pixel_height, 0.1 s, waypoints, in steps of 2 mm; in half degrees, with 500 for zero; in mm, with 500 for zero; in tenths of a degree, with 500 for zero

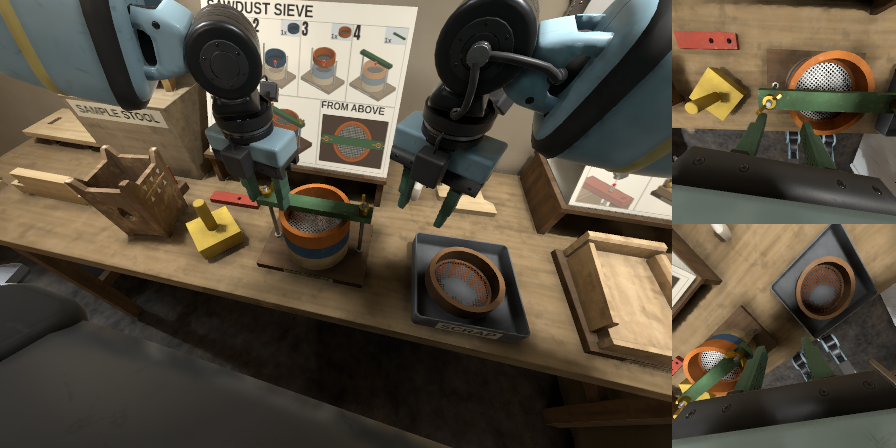R 125 280 256, 0 100 0, 77 0 -64, 48. L -111 306 305, 1 100 0, 91 -1 -41, 47. Base. Camera 1251, 0 78 63, 100 0 0

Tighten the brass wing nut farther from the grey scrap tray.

R422207486 L268189473499501501501 B500500500
